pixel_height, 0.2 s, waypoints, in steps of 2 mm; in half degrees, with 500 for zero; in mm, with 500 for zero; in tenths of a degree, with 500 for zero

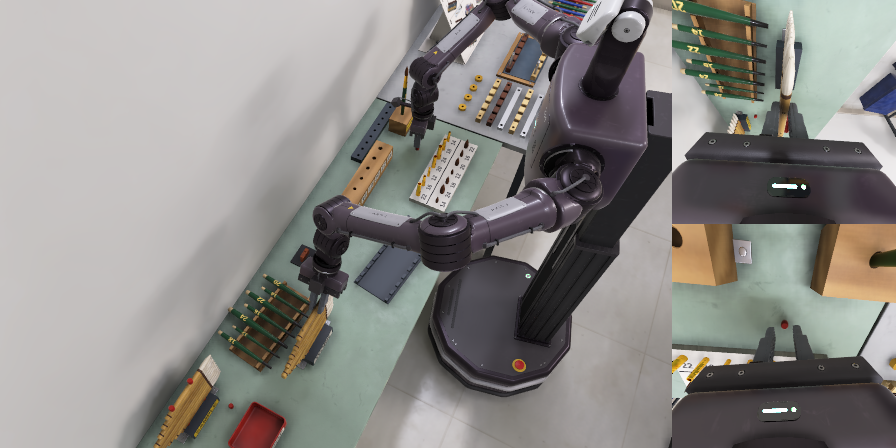R 238 1394 1236, 1 100 0, 31 -1 95, 25. L -79 1272 584, -20 90 -38, 88 0 -47, 12. Base. Camera 2220, -2 84 55, 100 3 0

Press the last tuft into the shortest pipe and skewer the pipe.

R417143403 L316307471500500500488 B500500500
